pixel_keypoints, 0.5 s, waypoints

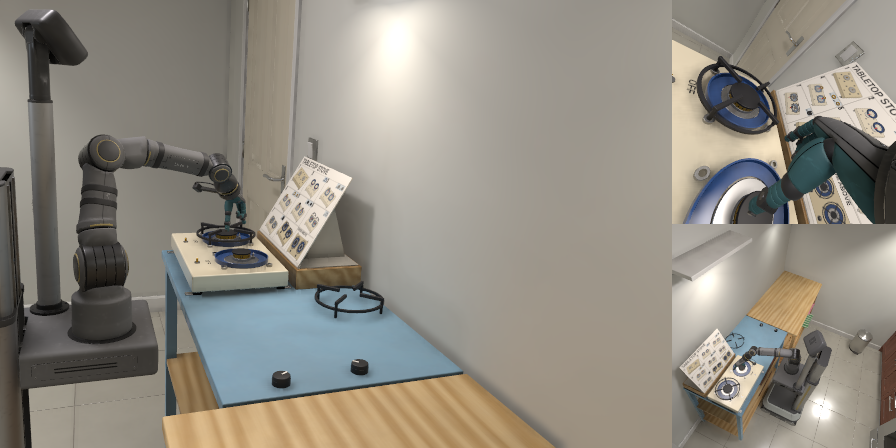R -296 1 1789, -2 96 27, 38 -24 89, 58, tips 13 -9 103, 13 86 105, 5 37 62. Base. Camera 605, 7 -97 -24

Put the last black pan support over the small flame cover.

R440474413433543414445534413t499501501i499501499m500500500 B500500500
